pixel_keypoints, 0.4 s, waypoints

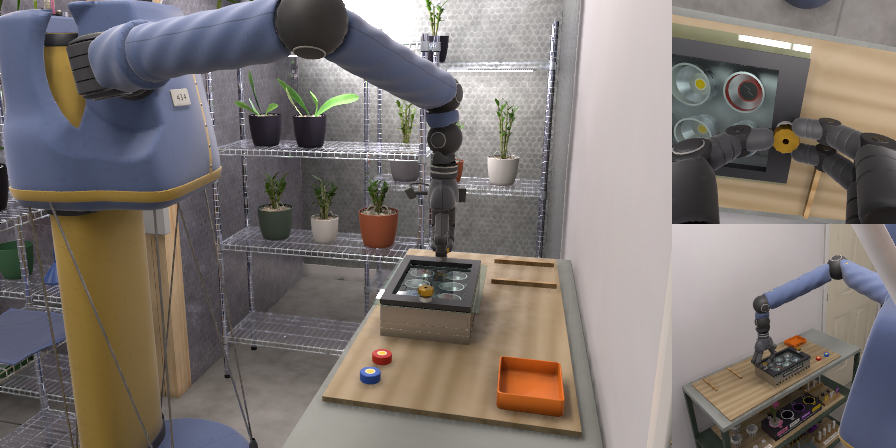R 244 66 1460, 2 97 26, 20 -25 95, 17, tips 0 -22 158, 15 18 159, -15 19 159. Base. Camera 551, -1 -97 -26

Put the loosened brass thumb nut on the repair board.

R605465501608542507601539495t500510496i500496499m500494498 B500501500
